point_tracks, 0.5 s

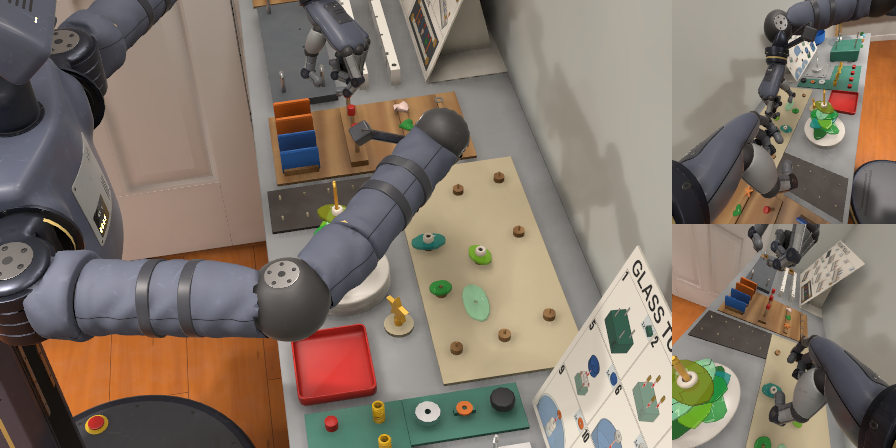R 110 -49 1555, -9 70 70, 8 -70 71, 30, tips 16 16 107, 16 78 108, 6 43 74, -10 40 66, -22 40 59. L -11 -198 1596, -15 87 47, -79 -39 48, 16, tips 17 -26 107, 18 -68 108, 7 -44 74, -9 -41 66, -21 -39 60. Camera 2012, -8 -72 -69
0: (421.7, 126.9, 1.470)
1: (409.3, 201.1, 1.537)
2: (410.4, 178.1, 1.573)
3: (0.016, 0.016, 0.107)
4: (0.016, 0.078, 0.108)
5: (0.006, 0.043, 0.074)
6: (-0.010, 0.040, 0.066)
7: (-0.022, 0.040, 0.059)
10: (339.6, 15.4, 1.539)
11: (318.5, 87.8, 1.604)
12: (336.9, 95.7, 1.587)
13: (0.017, -0.026, 0.107)
14: (0.018, -0.068, 0.108)
15: (0.007, -0.044, 0.074)
16: (-0.009, -0.041, 0.066)
17: (-0.021, -0.039, 0.060)

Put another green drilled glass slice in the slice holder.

0: (353.6, 104.8, 1.386)
1: (339.4, 181.8, 1.457)
2: (349.9, 158.6, 1.490)
4: (0.016, 0.079, 0.107)
7: (-0.021, 0.039, 0.060)
10: (339.4, 15.6, 1.539)
11: (318.4, 88.0, 1.604)
12: (336.8, 95.9, 1.587)
13: (0.017, -0.025, 0.107)
14: (0.017, -0.068, 0.108)
